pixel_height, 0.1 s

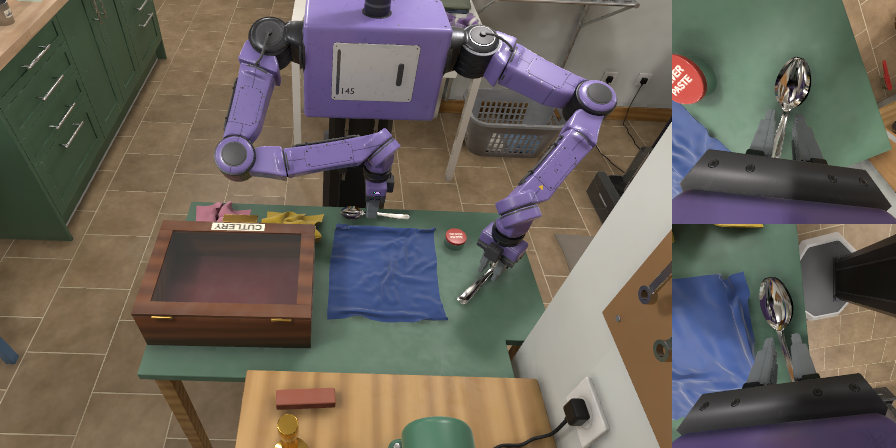R 131 900 889, 0 100 0, 1 0 100, 23. L 409 899 692, 0 100 0, 70 0 -71, 26. Base. Camera 931, 3 73 68, 100 -4 0

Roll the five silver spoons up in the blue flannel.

R370211022500500500500 L488272022500500500500 B500500500
